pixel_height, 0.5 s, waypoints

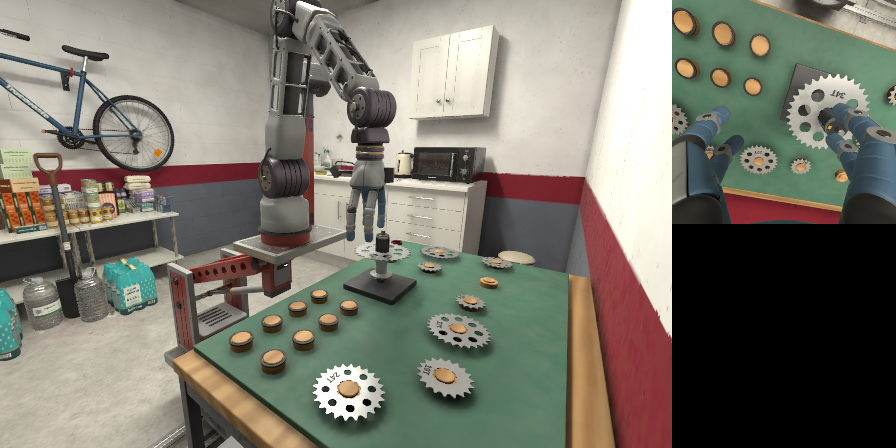R 72 171 654, 0 100 1, 34 -1 94, 109, tips 18 -65 147, 18 59 147, -18 57 147, -18 -56 147. Camera 359, 0 24 97, 100 -1 0

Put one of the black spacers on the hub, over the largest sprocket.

R353254138499460500464t500518500i500479500m500478500r500521500
